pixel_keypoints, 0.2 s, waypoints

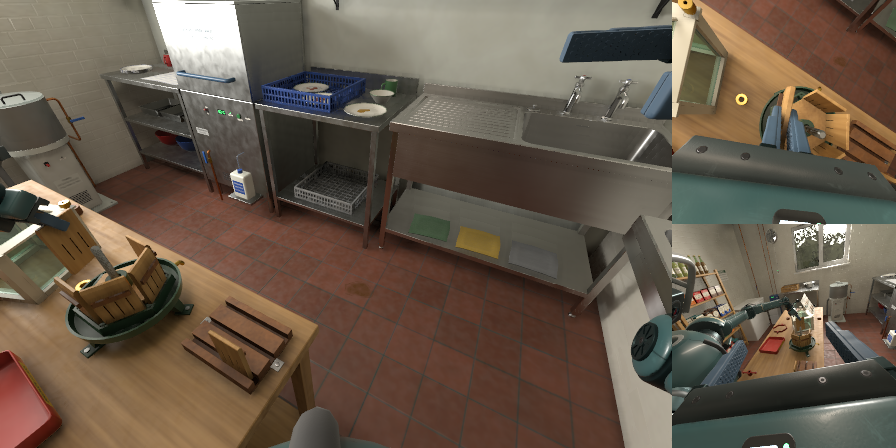R 182 -101 183, -97 -8 21, 21 -65 73, 110. L -583 1 599, 7 36 93, 99 9 -11, 9. Base. Head -3 39. Camera 647, 0 -78 -63

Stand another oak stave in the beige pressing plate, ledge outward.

R925250498 L155492505223523507214523503 B500500500
